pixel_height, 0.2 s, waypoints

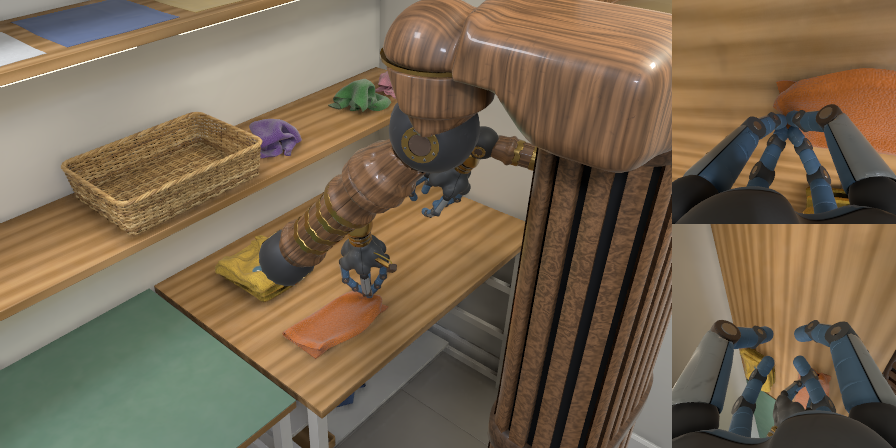R 230 966 1574, -41 82 40, -7 41 -91, 49, tips 0 -35 179, 34 0 179, 0 34 179, -35 0 179. L 60 1147 1406, 13 99 11, -4 12 -99, 2, tips 0 18 177, 7 0 180, -5 -3 180, -14 3 174. Base. Camera 1196, -2 55 83, 100 3 0

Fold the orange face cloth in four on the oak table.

R425199230500500500501t500500500i500500500m500500500r500500500 L368289043497500504498t500472481i456499459m504545459r534497474 B500500500
